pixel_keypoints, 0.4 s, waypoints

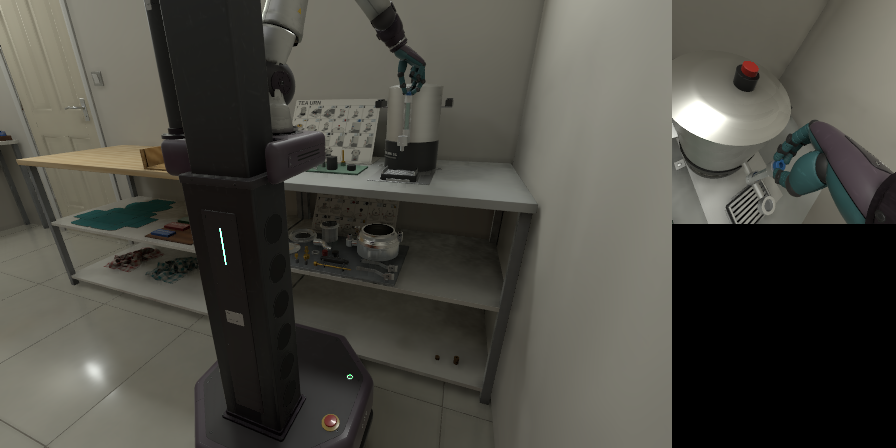R 247 -452 1057, -2 90 43, 99 -5 15, 9, tips 14 34 124, 24 56 126, 7 60 125, -10 43 56, -22 41 51. Base. Camera 1044, -2 -93 -37

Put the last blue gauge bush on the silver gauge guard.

R576235499569297499574297497t504510497i498494498m500497499r500500500l501499501 B500499500
